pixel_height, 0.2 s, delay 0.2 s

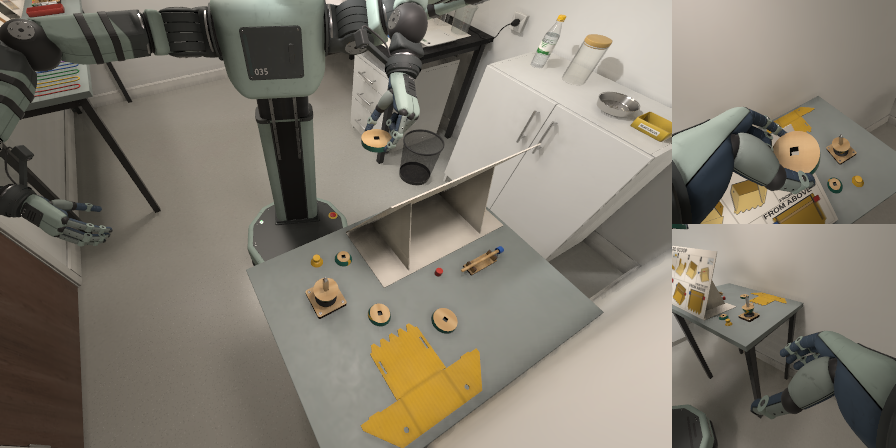R -493 519 409, 55 71 44, 62 1 -78, 63, tips 13 1 105, 17 77 106, 3 77 105, -11 77 103. L 90 361 492, -45 86 -23, -46 0 89, 38, tips 12 -4 105, 12 -70 105, 5 -38 53, -9 -35 47. Base. Camera 701, 1 79 62, 100 -2 0

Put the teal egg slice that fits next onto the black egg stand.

R098219181500500500501t500500500i500500500m500501500r500500500 L343165286499486500485t500487500i501512499m500500500r500500501 B500500500
